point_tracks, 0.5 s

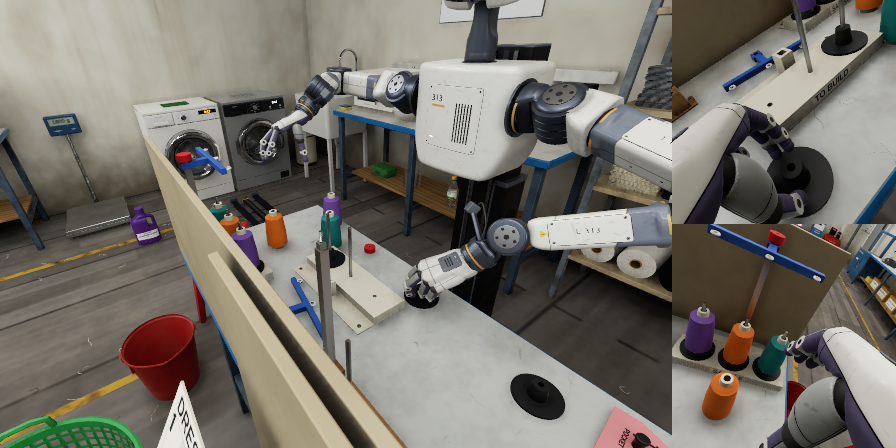R -145 -192 962, -4 98 19, -91 4 -42, 96, tips 15 -12 123, 21 106 124, 4 106 125, -13 107 122, -28 104 102. L 200 147 758, -10 67 74, 98 -4 17, 40, tips 15 -19 124, 24 -75 125, 6 -74 125, -10 -40 66, -21 -39 59. Camera 535, -4 -87 -49
0: (285.5, 113.0, 0.939)
1: (304.0, 157.2, 0.986)
2: (265.0, 155.5, 0.938)
3: (0.015, -0.012, 0.123)
4: (0.021, 0.106, 0.124)
5: (0.004, 0.106, 0.125)
6: (-0.013, 0.107, 0.122)
7: (-0.028, 0.104, 0.102)
10: (440.5, 256.1, 0.670)
11: (435.2, 286.4, 0.764)
12: (410.4, 288.4, 0.753)
13: (0.015, -0.019, 0.124)
14: (0.024, -0.075, 0.125)
15: (0.006, -0.074, 0.125)
16: (-0.010, -0.040, 0.066)
17: (-0.021, -0.039, 0.059)

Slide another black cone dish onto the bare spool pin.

0: (285.7, 112.9, 0.939)
1: (304.1, 157.1, 0.986)
2: (265.1, 155.4, 0.938)
10: (439.4, 258.2, 0.675)
11: (431.7, 288.3, 0.768)
12: (412.3, 290.0, 0.760)
13: (0.015, -0.031, 0.124)
14: (0.024, -0.064, 0.125)
15: (0.006, -0.063, 0.125)
16: (-0.010, -0.041, 0.066)
17: (-0.022, -0.039, 0.059)
